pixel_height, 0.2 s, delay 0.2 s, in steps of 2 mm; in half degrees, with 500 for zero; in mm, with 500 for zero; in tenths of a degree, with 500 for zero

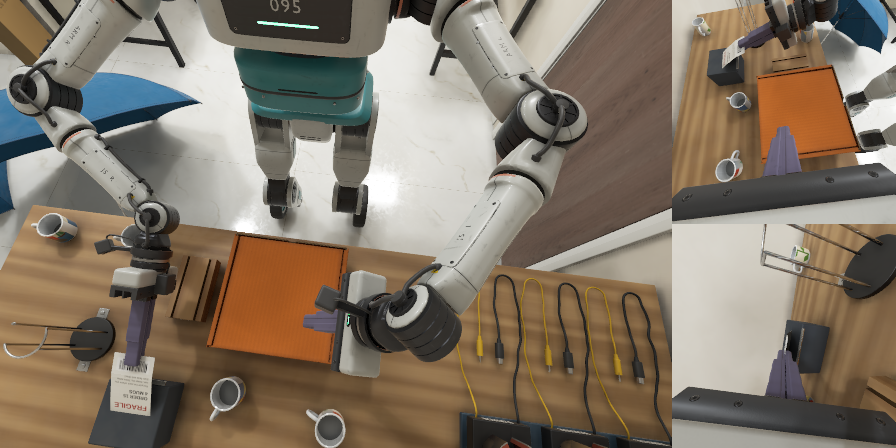R -359 657 -16, -13 30 -94, 4 95 30, 0. L -30 584 42, -50 87 6, 13 0 99, 0. Base. Camera 1559, 2 94 35, 100 -2 0

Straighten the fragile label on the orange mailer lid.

R145330473496500500500 L312321488 B500500500
